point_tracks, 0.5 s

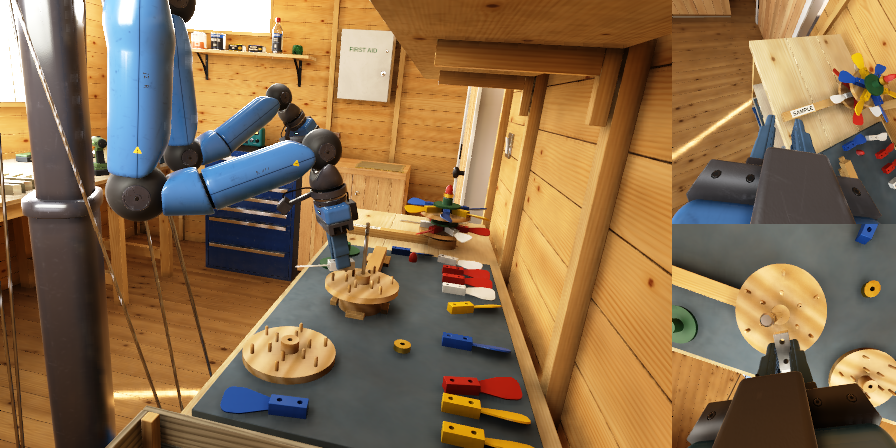R 9 71 888, 16 93 34, 29 28 -91, 19. L -54 -222 1407, 49 63 60, 73 8 -68, 26. Base. Camera 432, 8 -96 -27
0: (329.8, 201.8, 0.848)
1: (336.8, 255.1, 0.906)
2: (342.6, 262.0, 0.871)
10: (297.4, 123.7, 1.334)
11: (323.1, 152.5, 1.391)
12: (312.9, 152.9, 1.422)
base: (0.000, 0.000, 0.000)

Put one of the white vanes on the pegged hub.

0: (328.6, 202.8, 0.867)
1: (338.1, 257.8, 0.911)
2: (338.7, 261.4, 0.891)
10: (297.5, 123.7, 1.334)
11: (323.2, 152.5, 1.391)
12: (312.9, 152.9, 1.422)
